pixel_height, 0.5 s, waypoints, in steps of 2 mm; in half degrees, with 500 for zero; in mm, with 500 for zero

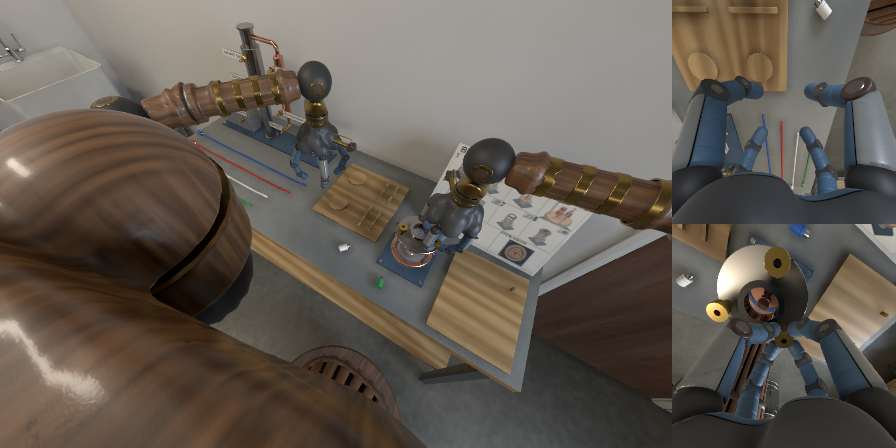R 277 585 347, 0 100 0, 61 0 -79, 22, tips 0 -20 179, 20 0 179, 0 21 179, -21 0 178. L -50 561 594, 0 100 0, 21 0 -98, 84, tips 0 52 179, 52 0 179, 0 -52 179, -52 0 179. Camera 1610, 0 82 57, 100 0 0

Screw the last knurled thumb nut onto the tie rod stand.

R435240512500581500485t500511494i485500492m500483491r514500493 L320171524500500500501t500500500i500500500m500499500r500500500
